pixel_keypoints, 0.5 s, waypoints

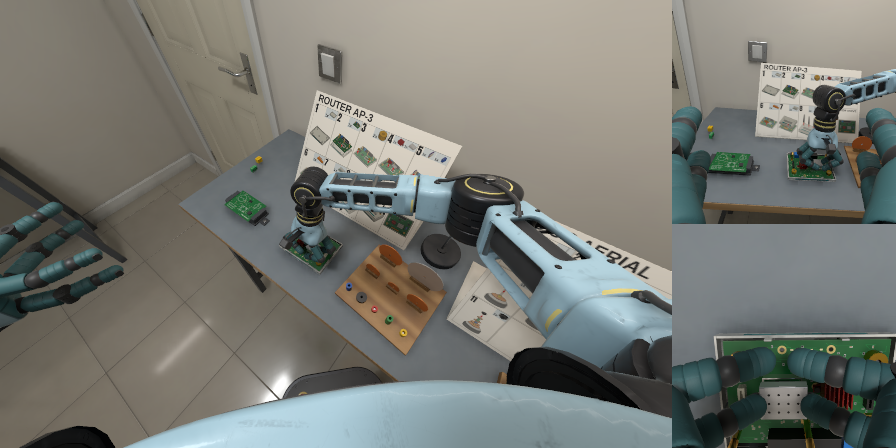R -75 80 652, -11 70 71, -81 -47 34, 6, tips 19 -12 107, 19 10 105, -19 19 109, -19 -19 109. L -340 23 321, 59 -61 52, 80 44 -40, 112, tips 19 66 131, 19 -66 131, -19 -66 131, -19 66 131. Base. Camera 1455, 0 -58 -81

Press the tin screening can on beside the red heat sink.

R474499509475547510469542506t500500501i500500501m500492497r500508496 L127633500265562500227492500 B500500500
